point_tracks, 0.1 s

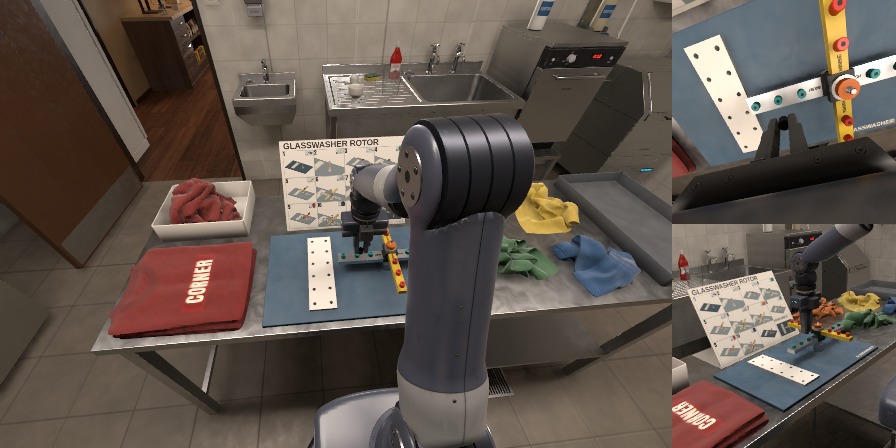R 68 66 749, -1 71 71, 100 -6 7, 15. Base. Head -6 45. Camera 706, 0 -71 -71
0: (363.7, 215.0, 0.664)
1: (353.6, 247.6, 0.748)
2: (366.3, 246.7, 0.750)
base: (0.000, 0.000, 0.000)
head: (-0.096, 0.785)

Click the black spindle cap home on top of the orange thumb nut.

0: (383.1, 205.8, 0.663)
1: (373.9, 239.3, 0.747)
2: (381.2, 238.8, 0.748)
